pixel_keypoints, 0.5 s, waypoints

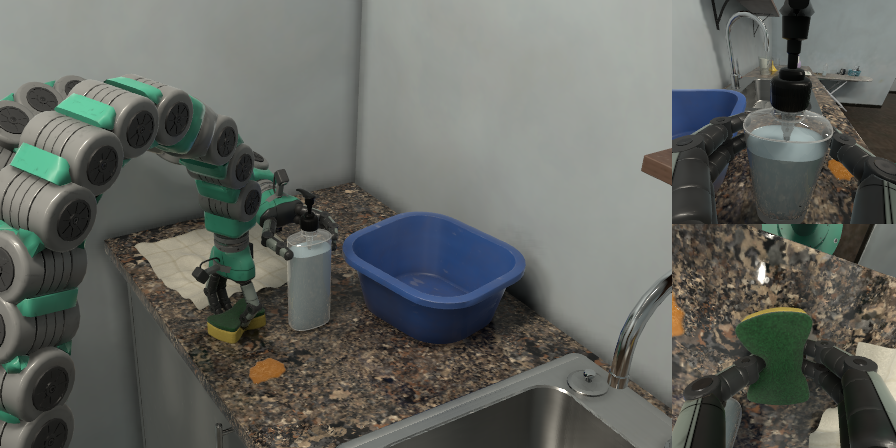R -182 165 1567, -3 88 47, -77 -32 55, 26, tips 0 -23 144, 12 20 146, -12 19 146. L -44 37 1525, 55 55 -63, -82 25 -51, 74, tips 0 49 146, 12 -42 146, -12 -42 146. Camera 1817, 3 -88 -47

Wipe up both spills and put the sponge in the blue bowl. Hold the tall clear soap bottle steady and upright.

R381545504390636507378627502t500511496i500491497m500491497 L439475500454539503492522498t500487499i500512499m500512499
